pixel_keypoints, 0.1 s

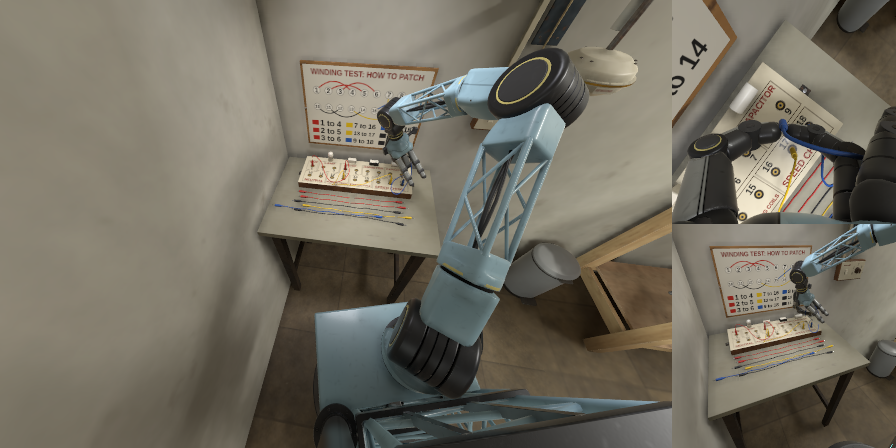R 299 -271 1036, 35 46 82, 42 70 -57, 4, tips 0 -16 157, 30 125 157, 0 11 159, -30 125 156. Base. Camera 786, 0 -59 -81

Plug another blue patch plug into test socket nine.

R560385507562411504564413511t500510494i500502499m500481487r500500500 B500500500
